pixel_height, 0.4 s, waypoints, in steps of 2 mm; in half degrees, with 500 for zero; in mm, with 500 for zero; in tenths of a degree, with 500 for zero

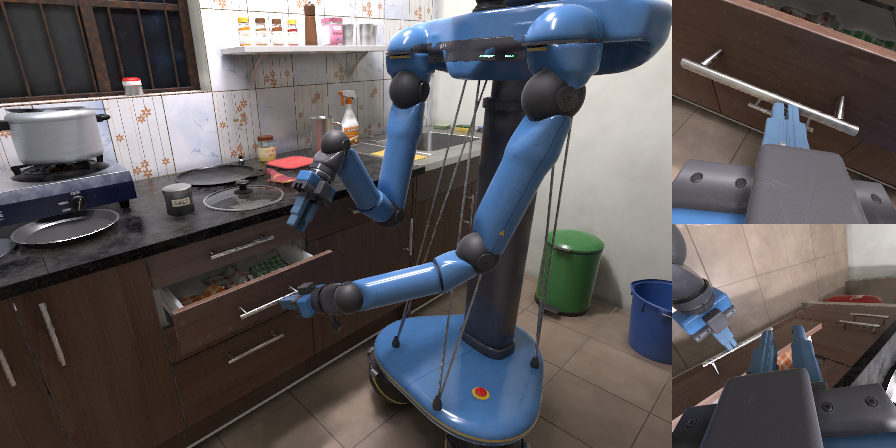R -105 351 885, -44 74 -51, -60 -66 -45, 19. L -158 600 929, -77 37 52, 56 0 83, 3. Base. Camera 1182, -1 37 93, 100 4 0

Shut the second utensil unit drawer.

R296223415500500499500 L279297291500498498503 B500500501
